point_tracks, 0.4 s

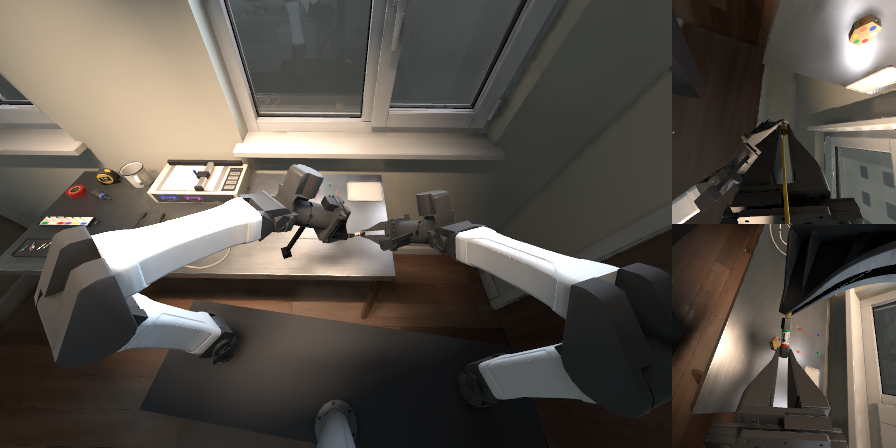R 80 26 614, -68 2 74, -9 -99 -6, 13. L 20 33 594, 77 16 62, -39 -66 65, 8. Camera 716, 0 -58 -81
0: (403.9, 233.3, 0.526)
1: (364.8, 238.5, 0.615)
2: (363.9, 226.7, 0.613)
10: (303.8, 229.0, 0.520)
11: (340.3, 231.8, 0.603)
12: (344.6, 239.1, 0.585)

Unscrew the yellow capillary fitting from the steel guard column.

0: (403.2, 241.3, 0.525)
1: (362.5, 237.6, 0.610)
2: (362.5, 229.5, 0.606)
10: (299.1, 226.5, 0.523)
11: (338.7, 235.0, 0.595)
12: (342.4, 237.6, 0.578)
